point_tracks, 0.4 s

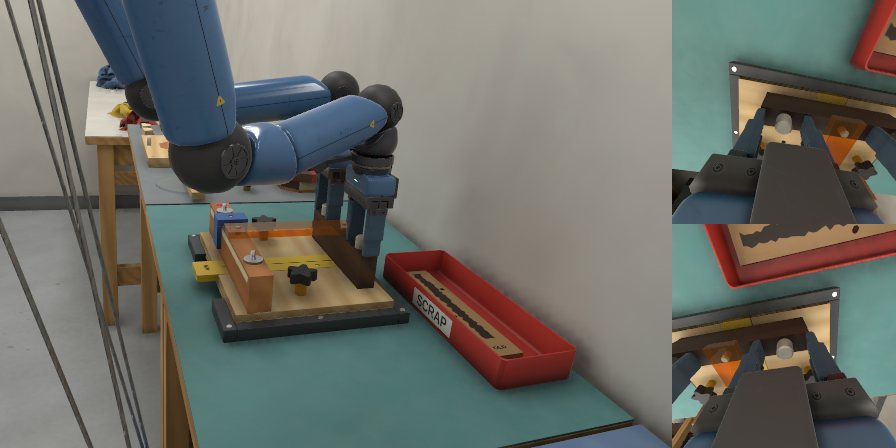R 45 29 989, -10 94 33, 36 35 -87, 61. L -17 -31 1136, -10 94 34, 35 35 -87, 52. Base. Camera 1326, 10 -94 -33
0: (369.8, 171.3, 0.949)
1: (352.4, 231.3, 1.024)
2: (371.4, 249.1, 0.954)
10: (332.4, 146.8, 1.096)
11: (333.0, 213.5, 1.105)
12: (320.3, 201.5, 1.167)
base: (0.000, 0.000, 0.000)

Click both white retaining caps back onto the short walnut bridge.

0: (370.1, 170.3, 0.949)
1: (352.2, 229.9, 1.026)
2: (372.3, 248.7, 0.951)
10: (332.7, 146.0, 1.096)
11: (334.5, 213.9, 1.099)
12: (319.4, 199.6, 1.173)
